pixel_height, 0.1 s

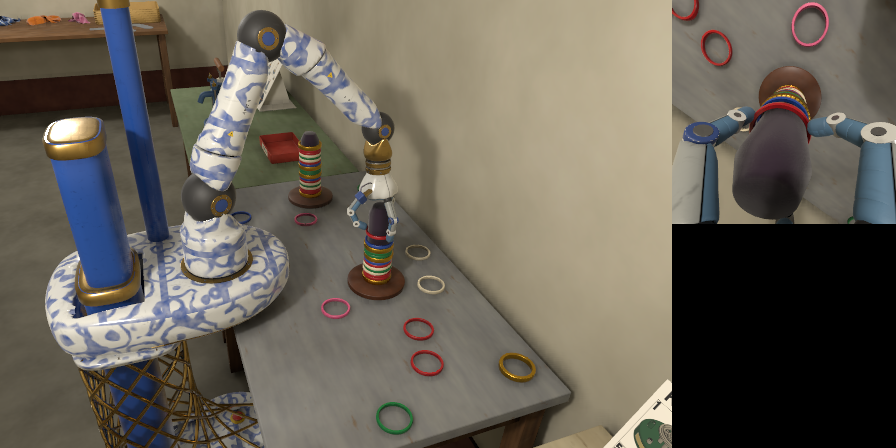R 116 673 1086, 6 99 -11, -49 12 86, 62, tips 0 -46 149, 29 19 134, -30 19 133. Base. Camera 837, 1 52 85, 100 -2 0

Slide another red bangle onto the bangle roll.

R378227167500500500497t500500500i499500500m500500501
